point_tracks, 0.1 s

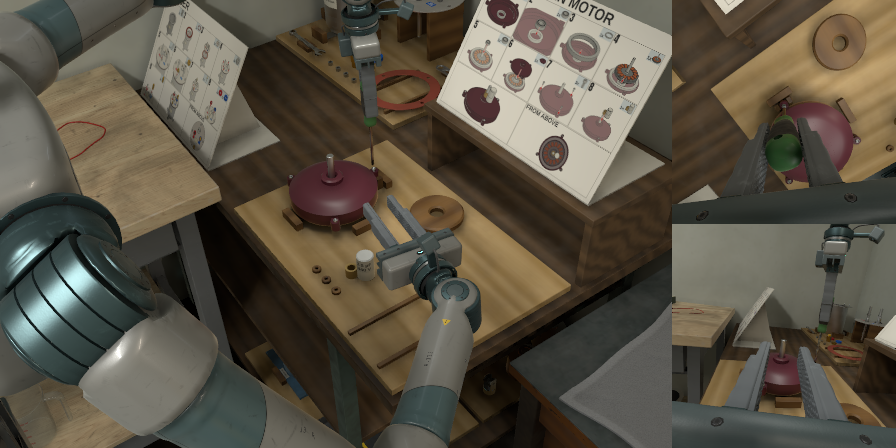R 77 -27 1318, -39 -58 71, 92 -31 25, 34. L 67 -236 1528, 12 75 65, 11 64 -76, 33. Base. Camera 1055, -8 -75 -66
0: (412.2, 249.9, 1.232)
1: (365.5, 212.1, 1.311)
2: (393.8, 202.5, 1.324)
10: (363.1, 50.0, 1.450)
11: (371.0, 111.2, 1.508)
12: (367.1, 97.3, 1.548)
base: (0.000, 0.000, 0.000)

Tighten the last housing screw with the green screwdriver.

0: (412.3, 250.1, 1.232)
1: (365.6, 212.2, 1.311)
2: (394.0, 202.6, 1.324)
10: (363.1, 50.3, 1.448)
11: (372.4, 105.5, 1.522)
12: (365.2, 102.0, 1.534)
